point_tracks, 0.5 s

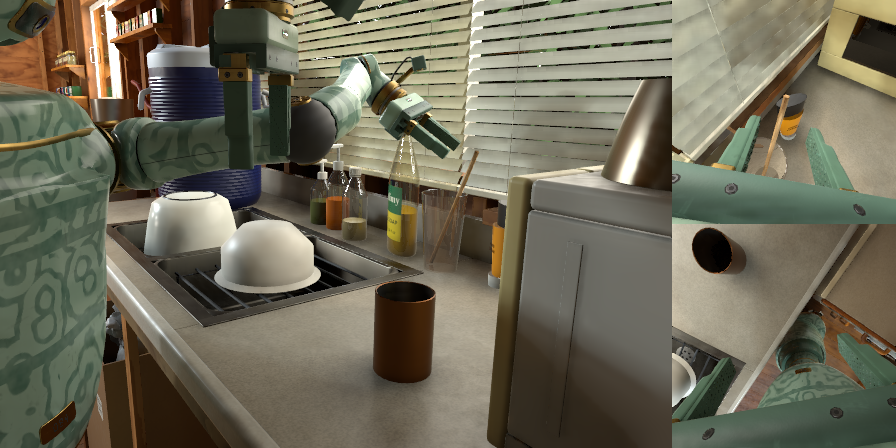R -72 -73 507, -1 97 23, -18 23 -96, 110. L 200 -139 933, 74 65 -18, -50 35 -79, 50. Camera 320, 1 -97 -23
0: (258.7, 18.0, 0.479)
1: (280.0, 143.2, 0.570)
2: (238.2, 155.2, 0.445)
10: (395.3, 105.2, 0.954)
11: (439.6, 150.2, 0.905)
12: (452.3, 141.2, 0.961)

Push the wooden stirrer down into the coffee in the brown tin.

0: (259.1, 18.2, 0.480)
1: (280.4, 143.3, 0.570)
2: (238.6, 155.4, 0.445)
10: (420.0, 124.3, 0.946)
11: (467.1, 169.8, 0.900)
12: (476.8, 160.9, 0.948)
